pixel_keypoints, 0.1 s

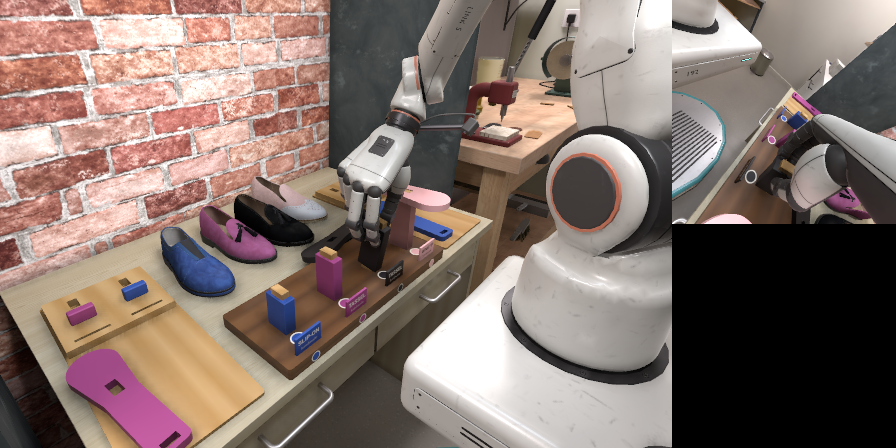R 77 14 767, -4 84 55, -66 39 -64, 17, tips 22 47 176, 34 85 178, 9 85 178, -14 58 83, -30 58 75. Base. Camera 495, 0 -88 -48

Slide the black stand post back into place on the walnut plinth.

R539420510539502497533509509t503526490i498487495m499487495r499501497l500501497 B500500500
